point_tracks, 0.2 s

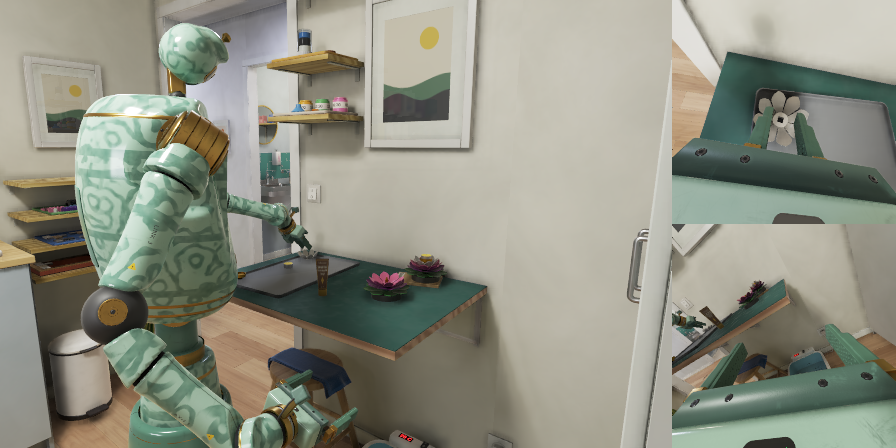R -15 334 845, 60 -8 79, 74 42 -53, 110. L -125 90 1782, 47 61 64, 74 12 -66, 31. Base. Camera 474, 0 -98 -18
0: (284.5, 420.9, 0.750)
1: (303.9, 374.0, 0.879)
2: (352.7, 415.5, 0.811)
10: (288.8, 227.4, 1.705)
11: (308.9, 245.9, 1.765)
12: (300.4, 244.0, 1.798)
base: (0.000, 0.000, 0.000)

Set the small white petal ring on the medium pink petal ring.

0: (284.5, 421.0, 0.750)
1: (303.9, 374.0, 0.879)
2: (352.7, 415.6, 0.811)
10: (289.5, 229.1, 1.709)
11: (309.5, 247.3, 1.769)
12: (301.0, 245.5, 1.802)
